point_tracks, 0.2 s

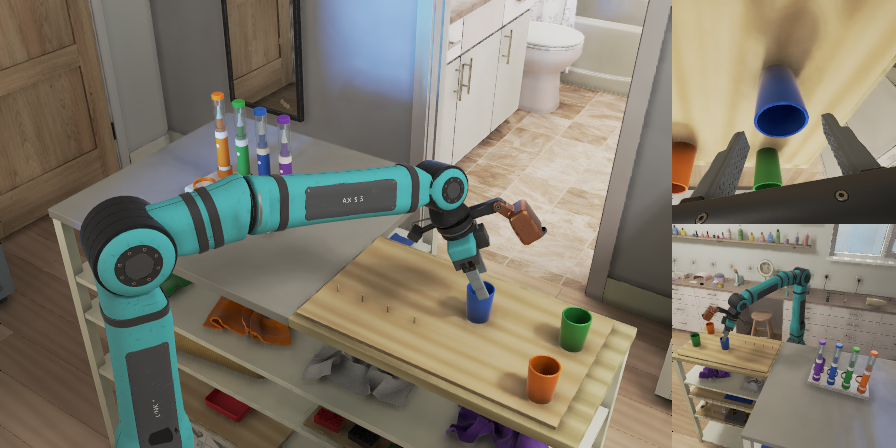R 277 107 1434, 43 78 45, 12 -54 83, 72. Base. Camera 1856, -1 -84 -55
0: (457.7, 229.9, 1.380)
1: (481.0, 293.6, 1.396)
2: (478.9, 264.7, 1.472)
base: (0.000, 0.000, 0.000)

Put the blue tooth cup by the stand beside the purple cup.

0: (456.5, 238.8, 1.390)
1: (479.6, 302.0, 1.406)
2: (477.7, 272.8, 1.482)
